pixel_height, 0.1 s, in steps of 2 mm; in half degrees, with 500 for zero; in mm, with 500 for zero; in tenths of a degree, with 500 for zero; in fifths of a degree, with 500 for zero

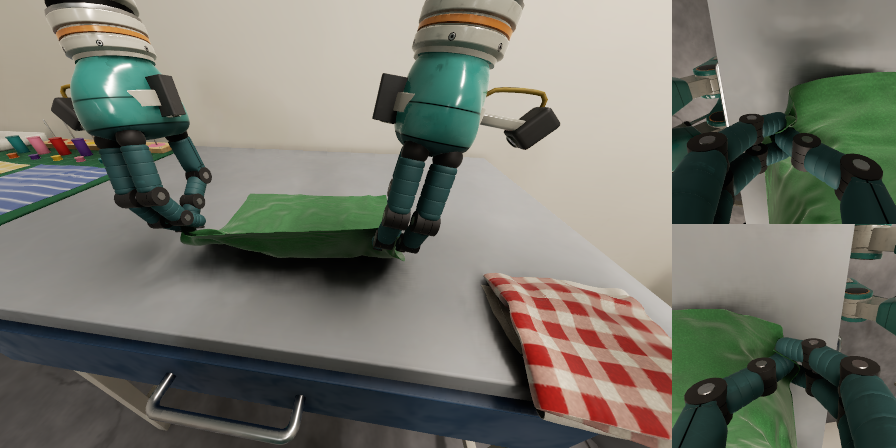R 57 139 180, -17 98 -10, -13 -12 -98, 0, tips 0 -1 141, 12 2 143, -12 5 145. L -169 139 216, 13 98 -14, 16 12 98, 0, tips 0 2 142, 12 -5 146, -12 -1 144. Base. Head 9 34. Camera 982, 0 57 82, 100 0 0

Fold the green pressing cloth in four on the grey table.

R391228423499500500500t500515490i500488494m500483491 L192212422499500500500t500482489i500518491m500513494 B500500500 E500500
